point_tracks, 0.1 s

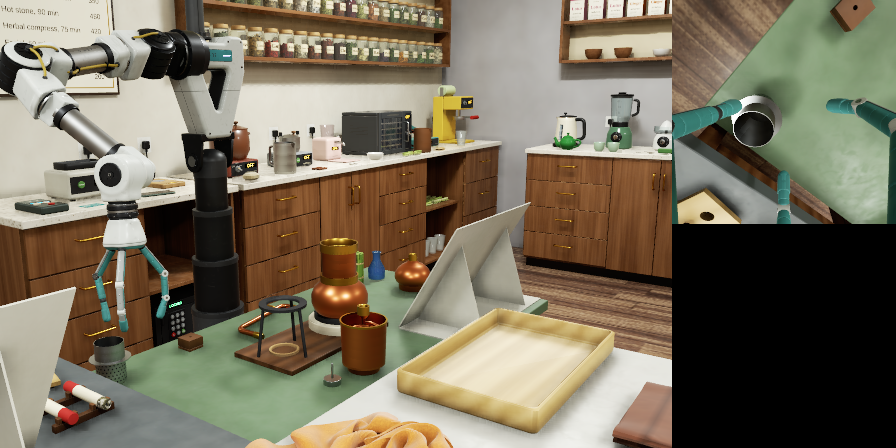R -414 190 1329, 4 99 10, 92 0 -40, 108, tips 0 -60 199, 53 30 199, -52 30 199. Base. Camera 1292, -1 -98 -20
0: (125.2, 258.5, 1.317)
1: (104.8, 315.7, 1.354)
2: (155.2, 319.3, 1.304)
3: (0.000, -0.060, 0.199)
4: (0.053, 0.030, 0.199)
5: (-0.052, 0.030, 0.199)
base: (0.000, 0.000, 0.000)

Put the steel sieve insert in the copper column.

0: (105.2, 268.8, 1.299)
1: (85.3, 325.2, 1.340)
2: (132.4, 331.9, 1.282)
